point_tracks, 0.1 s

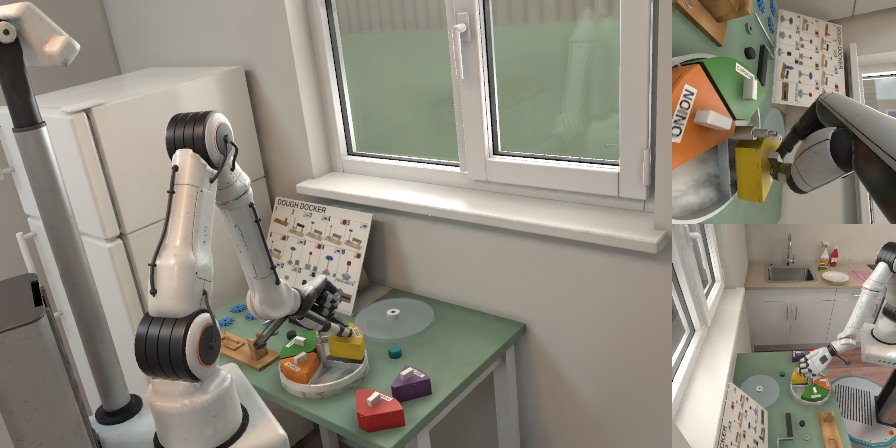R 18 256 1685, 77 51 39, -19 -40 90, 1, tips 22 48 177, 24 77 179, 9 64 89, -14 61 79, -31 59 72. Base. Camera 957, -15 -92 -36
0: (304.0, 303.7, 1.638)
1: (342.9, 328.1, 1.675)
2: (341.2, 323.7, 1.694)
3: (0.022, 0.048, 0.177)
4: (0.024, 0.077, 0.179)
5: (0.009, 0.064, 0.089)
6: (-0.014, 0.061, 0.079)
7: (-0.031, 0.059, 0.072)
base: (0.000, 0.000, 0.000)

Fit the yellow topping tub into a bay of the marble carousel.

0: (302.9, 305.6, 1.638)
1: (341.9, 329.6, 1.677)
2: (340.2, 325.3, 1.695)
3: (0.023, 0.065, 0.171)
4: (0.026, 0.060, 0.172)
7: (-0.030, 0.059, 0.073)
